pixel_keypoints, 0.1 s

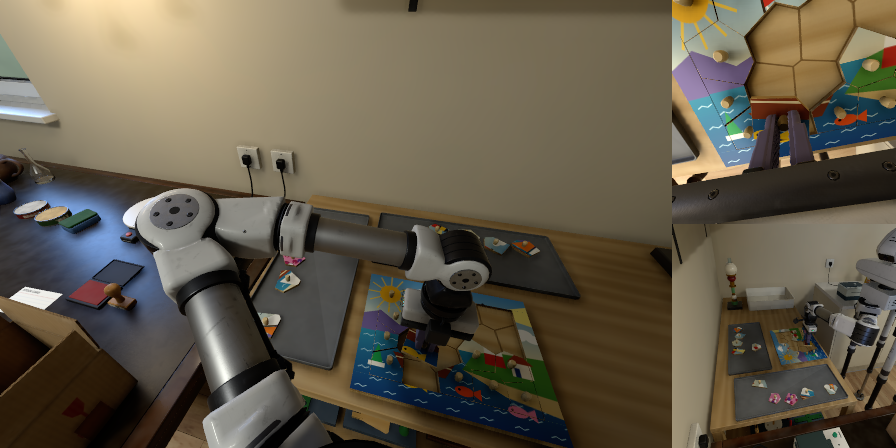R 168 223 503, 0 78 63, 97 16 -20, 11. Base. Camera 561, 0 -78 -62

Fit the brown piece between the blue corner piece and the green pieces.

R605646473583698472594699483 B500500500
